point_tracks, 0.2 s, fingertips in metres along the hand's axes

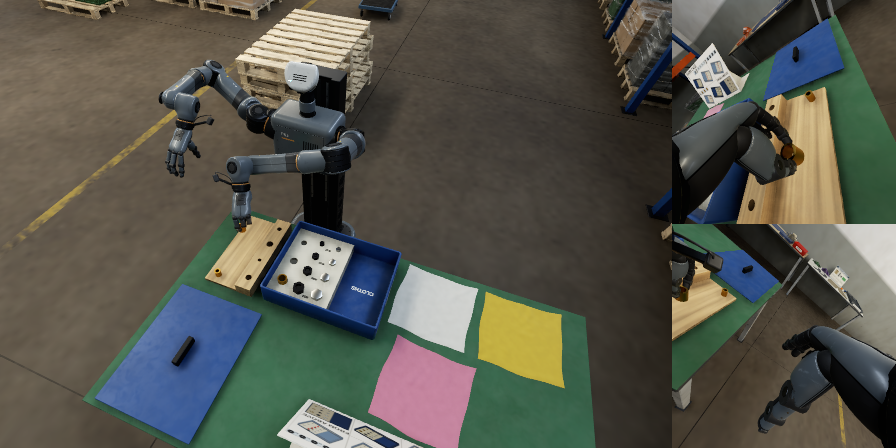R -570 -231 1401, -3 65 76, -38 69 -61, 96, tips 17 -13 122, 29 106 123, 6 107 125, -18 107 121. L -351 4 1355, -3 65 76, -13 -76 64, 11, tips 16 -26 123, 25 -63 125, 6 -44 64, -13 -42 57. Base. Camera 1985, 3 -65 -76
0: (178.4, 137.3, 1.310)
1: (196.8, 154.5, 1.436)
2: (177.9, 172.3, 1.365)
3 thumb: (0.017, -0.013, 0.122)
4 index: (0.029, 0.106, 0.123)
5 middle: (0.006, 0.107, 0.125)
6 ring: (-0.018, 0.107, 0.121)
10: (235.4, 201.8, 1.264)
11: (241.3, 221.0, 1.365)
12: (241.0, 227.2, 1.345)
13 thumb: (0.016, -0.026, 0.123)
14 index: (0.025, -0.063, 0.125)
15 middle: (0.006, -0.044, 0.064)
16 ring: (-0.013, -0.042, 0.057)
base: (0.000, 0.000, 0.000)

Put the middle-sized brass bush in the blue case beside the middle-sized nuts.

0: (178.6, 137.3, 1.310)
1: (197.0, 154.5, 1.436)
2: (178.0, 172.2, 1.365)
10: (238.0, 199.0, 1.240)
11: (243.8, 219.8, 1.338)
12: (243.6, 223.9, 1.325)
13 thumb: (0.018, -0.041, 0.119)
14 index: (0.024, -0.048, 0.120)
16 ring: (-0.013, -0.042, 0.058)
